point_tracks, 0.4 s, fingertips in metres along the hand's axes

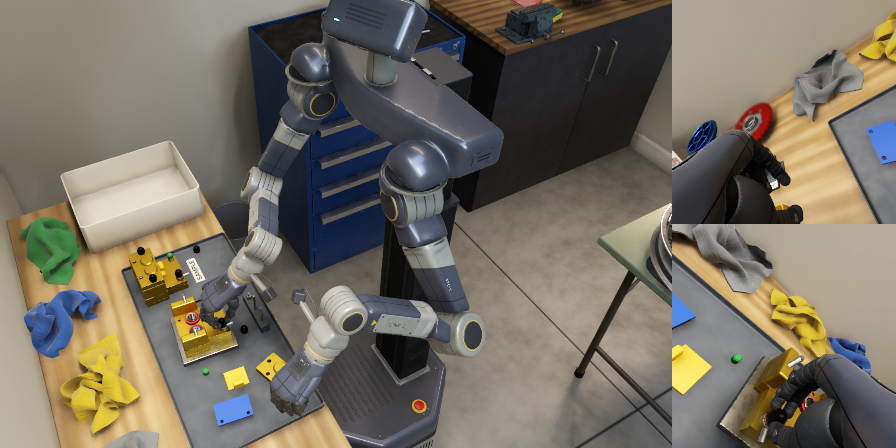R -270 228 1452, -7 65 75, -89 30 -35, 9, tips 15 36 124, 24 60 125, 6 60 124, -11 43 56, -22 42 51. L -84 341 1181, 0 71 70, 78 -44 45, 12, tips 15 -28 124, 15 -66 126, 6 -43 74, -10 -40 66, -22 -39 60. Base. Camera 1272, 0 -71 -71
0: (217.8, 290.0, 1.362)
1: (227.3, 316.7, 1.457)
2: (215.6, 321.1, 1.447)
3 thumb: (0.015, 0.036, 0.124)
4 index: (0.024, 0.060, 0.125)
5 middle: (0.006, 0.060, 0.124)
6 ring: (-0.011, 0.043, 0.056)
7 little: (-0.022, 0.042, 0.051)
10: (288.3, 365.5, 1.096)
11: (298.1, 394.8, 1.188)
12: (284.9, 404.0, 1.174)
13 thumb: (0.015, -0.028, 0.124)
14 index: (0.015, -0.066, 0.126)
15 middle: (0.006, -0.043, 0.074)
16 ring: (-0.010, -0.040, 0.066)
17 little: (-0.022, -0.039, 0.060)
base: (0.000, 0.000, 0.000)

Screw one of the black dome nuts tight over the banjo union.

0: (213.8, 292.6, 1.357)
1: (225.1, 320.7, 1.449)
2: (217.3, 318.7, 1.452)
3 thumb: (0.019, 0.053, 0.117)
4 index: (0.021, 0.049, 0.121)
5 middle: (0.006, 0.052, 0.121)
6 ring: (-0.011, 0.044, 0.055)
10: (288.2, 365.7, 1.097)
11: (298.0, 395.0, 1.188)
12: (284.9, 404.2, 1.174)
13 thumb: (0.015, -0.027, 0.124)
14 index: (0.015, -0.065, 0.126)
16 ring: (-0.010, -0.040, 0.067)
17 little: (-0.021, -0.040, 0.060)
